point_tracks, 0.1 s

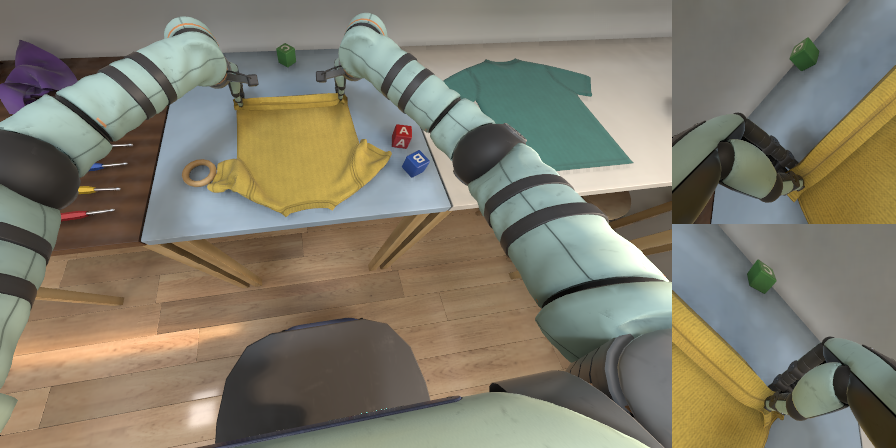R 11 -349 597, -6 32 94, -15 -94 31, 0, tips 13 32 105, 18 43 106, 5 42 106. L -244 -318 570, -6 33 94, 14 94 -31, 0, tips 12 -29 105, 17 -42 105, 3 -41 106. Base. Head -9 49. Camera 436, 5 -40 -91
0: (343.5, 43.5, 0.484)
1: (339.7, 95.0, 0.594)
2: (338.6, 89.3, 0.600)
3: (0.013, 0.032, 0.105)
4: (0.018, 0.043, 0.106)
5: (0.005, 0.042, 0.106)
10: (219.3, 48.1, 0.457)
11: (239.4, 101.2, 0.567)
12: (239.3, 95.1, 0.573)
13: (0.012, -0.029, 0.105)
14: (0.017, -0.042, 0.105)
15: (0.003, -0.041, 0.106)
base: (0.000, 0.000, 0.000)
head: (-0.150, 0.849)

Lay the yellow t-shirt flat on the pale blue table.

0: (342.4, 44.1, 0.495)
1: (339.0, 94.8, 0.605)
2: (337.8, 89.3, 0.611)
3: (0.017, 0.063, 0.089)
4: (0.015, 0.022, 0.095)
5: (0.004, 0.032, 0.100)
10: (221.0, 48.8, 0.469)
11: (240.3, 100.9, 0.579)
12: (240.2, 95.1, 0.585)
13: (0.016, -0.060, 0.090)
14: (0.016, -0.024, 0.095)
15: (0.005, -0.029, 0.099)
